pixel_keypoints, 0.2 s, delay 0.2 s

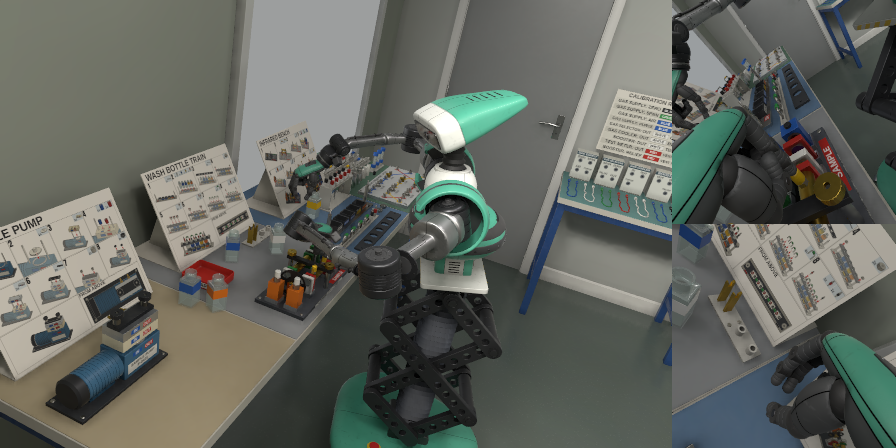R -119 -98 1947, -17 89 42, -98 -9 -20, 16, tips 15 31 125, 24 62 125, 6 62 125, -10 40 66, -21 39 59. L -35 89 1659, 5 75 66, -41 62 -67, 0, tips 21 -44 80, 17 -48 125, 6 -44 74, -10 -40 66, -22 -38 60. Base. Camera 882, 17 -89 -42

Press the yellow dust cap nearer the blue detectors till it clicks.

R470409500468458500461456501t500500500i500499500m500500500r500500500l500500500 L484505503485552503488546503t500500500i499500499m500500501r501501500l500500500 B500500500
